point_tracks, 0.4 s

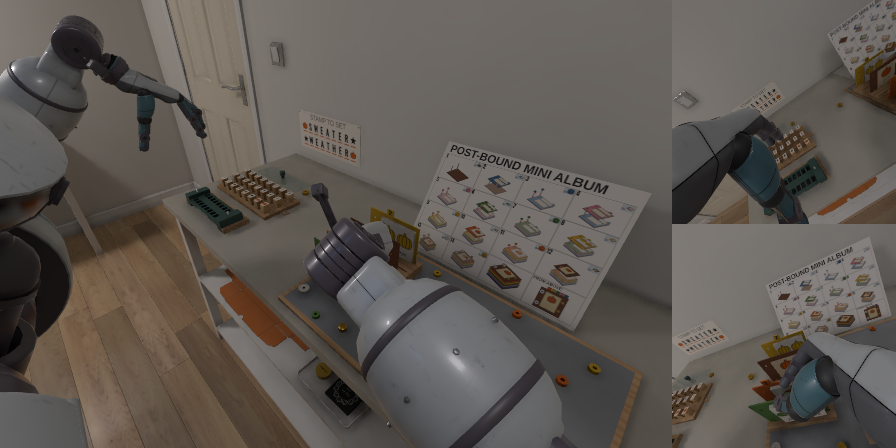R 14 43 667, -43 16 89, 88 -15 46, 3, tips 21 41 153, 24 75 155, 9 54 93. L -415 -220 842, 3 83 55, -76 38 -53, 119, tips 21 14 152, 30 -130 154, 6 -130 154. Base. Camera 1353, -3 -83 -55
0: (373.8, 236.6, 0.561)
1: (336.8, 245.2, 0.662)
2: (346.8, 243.1, 0.672)
3: (0.021, 0.041, 0.153)
4: (0.024, 0.075, 0.155)
5: (0.009, 0.054, 0.093)
10: (157.1, 86.9, 0.776)
11: (143.4, 143.5, 0.805)
12: (199.1, 130.5, 0.879)
13: (0.021, 0.014, 0.152)
14: (0.030, -0.130, 0.154)
15: (0.006, -0.130, 0.154)
base: (0.000, 0.000, 0.000)

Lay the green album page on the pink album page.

0: (373.9, 246.9, 0.571)
1: (337.5, 253.7, 0.673)
2: (347.3, 251.5, 0.683)
4: (0.024, 0.076, 0.155)
5: (0.008, 0.054, 0.093)
10: (157.2, 87.0, 0.776)
11: (143.5, 143.6, 0.805)
12: (199.2, 130.6, 0.879)
